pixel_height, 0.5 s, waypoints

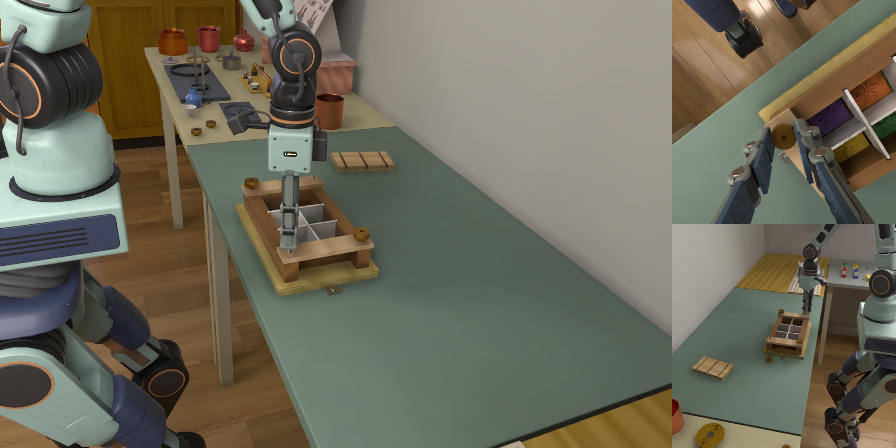R -44 459 738, 0 100 0, -2 0 100, 25. Base. Camera 564, 3 51 86, 100 -6 0

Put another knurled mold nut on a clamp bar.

R289231101501466500475 B500500500
